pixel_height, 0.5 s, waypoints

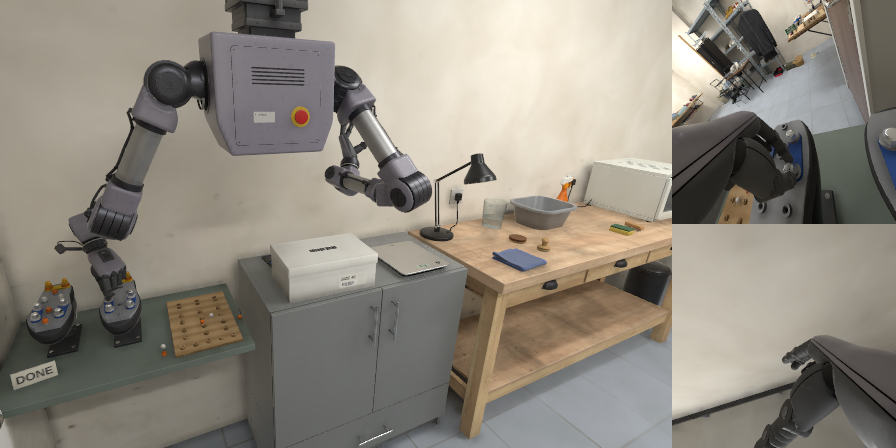R 103 149 1405, 64 -68 35, -73 -41 55, 96, tips 15 -12 123, 26 105 124, 5 106 125, -16 106 122, -40 102 103. L -671 623 1024, 0 100 0, -82 0 57, 3, tips 15 -34 124, 22 -59 124, 5 -45 62, -12 -42 56, -28 -40 51. Base. Camera 813, 1 34 94, 100 -3 0

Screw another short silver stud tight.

R363128664 L108293191500486500502t500501500i500498500m500500500r500499501l500500500 B500500500
